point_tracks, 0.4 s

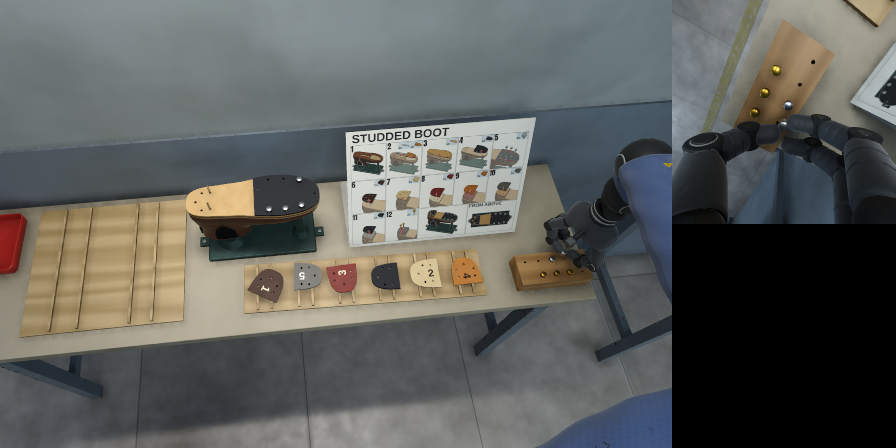R 535 63 1158, -1 45 89, -53 -76 38, 3, tips 0 -15 159, 15 13 160, -15 8 159. Base. Camera 1898, 2 -46 -89
0: (588.9, 226.8, 1.052)
1: (568.4, 253.7, 1.154)
2: (561.4, 246.0, 1.163)
3: (0.000, -0.015, 0.159)
4: (0.015, 0.013, 0.160)
5: (-0.015, 0.008, 0.159)
base: (0.000, 0.000, 0.000)

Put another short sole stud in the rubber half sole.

0: (554.6, 213.7, 1.030)
1: (536.4, 241.9, 1.133)
2: (530.4, 234.9, 1.141)
3: (0.000, -0.013, 0.158)
4: (0.015, 0.009, 0.159)
5: (-0.015, 0.009, 0.159)
